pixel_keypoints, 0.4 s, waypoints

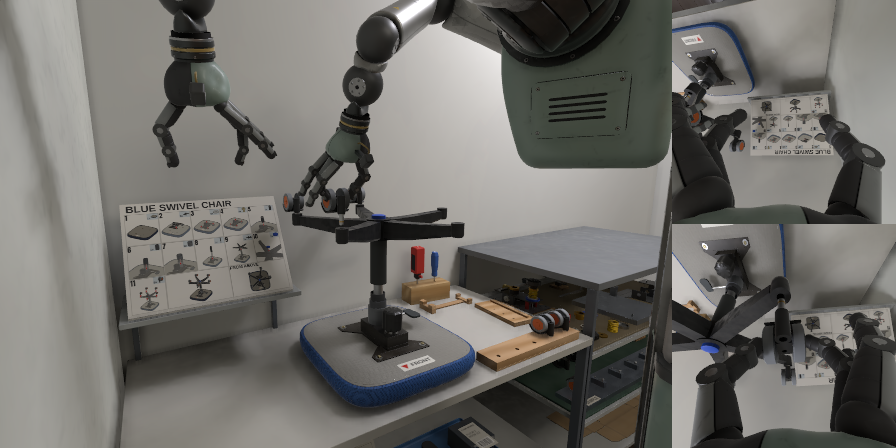R 7 -67 801, -19 83 52, -89 8 -45, 42, tips 0 -31 144, 23 78 145, 0 29 146, -23 78 145. L -212 -111 593, -6 86 51, -97 7 -24, 86, tips 0 52 145, 23 -103 129, 0 -51 147, -23 -103 129. Base. Camera 568, -2 -99 -17

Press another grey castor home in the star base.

R514383501512458497494459506t500528490i500500500m500459481r500500500 L361282500338400501403397499t500500500i500500500m500500500r500500500 B500500500
